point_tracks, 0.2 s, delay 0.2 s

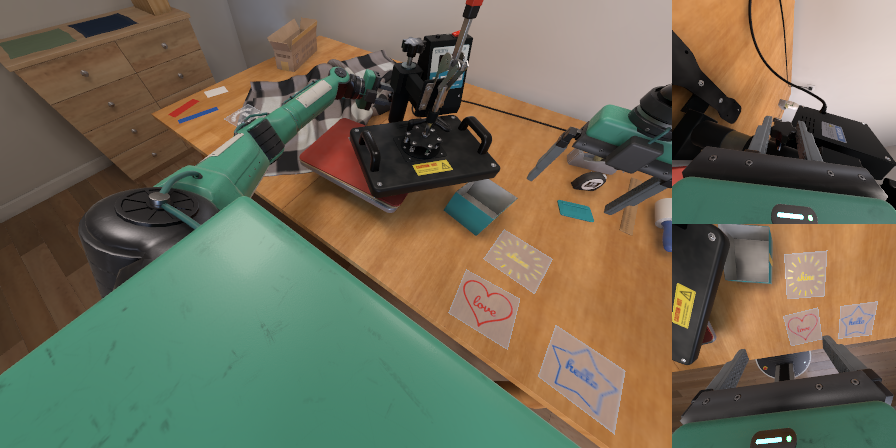R 408 -61 386, 0 54 84, 78 53 -34, 110. L 202 -457 802, 95 3 30, 26 -57 -78, 35. Camera 631, 0 -54 -84
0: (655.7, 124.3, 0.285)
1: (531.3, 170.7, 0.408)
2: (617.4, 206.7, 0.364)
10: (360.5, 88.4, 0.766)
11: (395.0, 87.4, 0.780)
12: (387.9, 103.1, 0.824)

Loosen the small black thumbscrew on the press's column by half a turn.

0: (655.9, 124.5, 0.285)
1: (531.4, 170.8, 0.408)
2: (617.3, 206.8, 0.364)
10: (367.4, 75.4, 0.736)
11: (396.6, 89.5, 0.787)
12: (387.3, 100.8, 0.815)
